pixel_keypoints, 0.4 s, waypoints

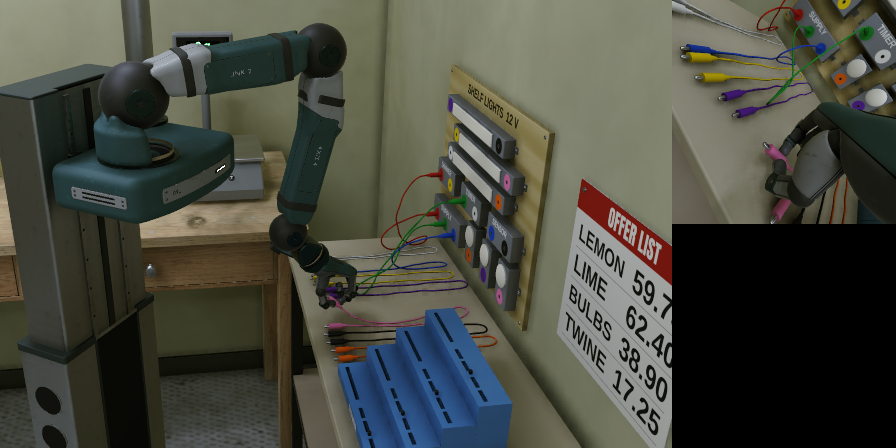R 9 178 1642, 6 93 36, 86 -23 46, 3, tips 18 31 107, 19 53 109, 6 45 63. Base. Camera 854, 2 -91 -41

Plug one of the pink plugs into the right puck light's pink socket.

R508553500501619515509619511t499501499i502493495m500500500 B500500500
